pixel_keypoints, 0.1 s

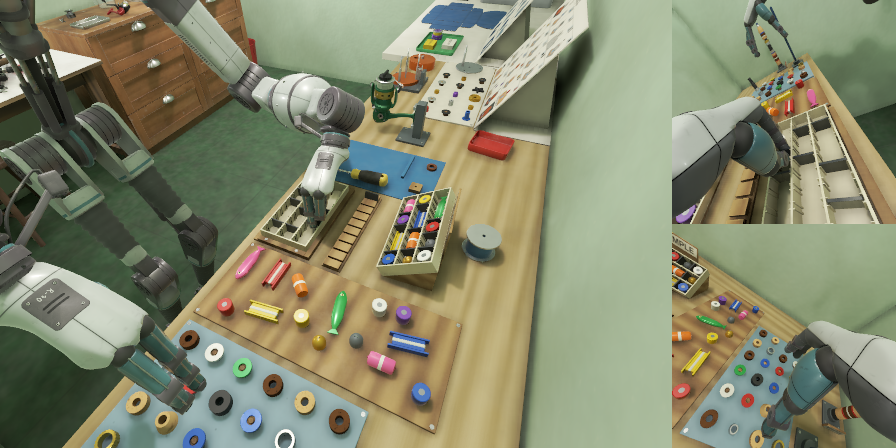R -235 169 416, 3 69 73, 89 31 -33, 119, tips 21 -14 152, 30 130 154, 6 130 155. L -46 -11 786, -5 81 59, 21 -57 80, 0, tips 19 -53 151, 26 -68 154, 9 -56 78. Base. Camera 582, -3 -69 -73

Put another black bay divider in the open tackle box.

R258631498t500500500i500500500m500500500 L481426501481490502478497502t505479491i503525489m500500500 B500500500
